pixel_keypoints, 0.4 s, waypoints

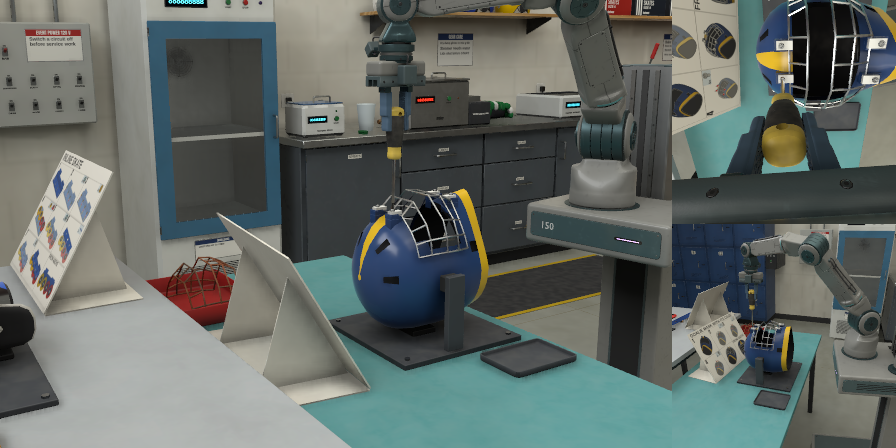R 115 -194 1483, 0 98 21, 83 -12 55, 31. Base. Camera 1331, -1 -98 -22

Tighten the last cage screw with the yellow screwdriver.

R559261498548355513569355484
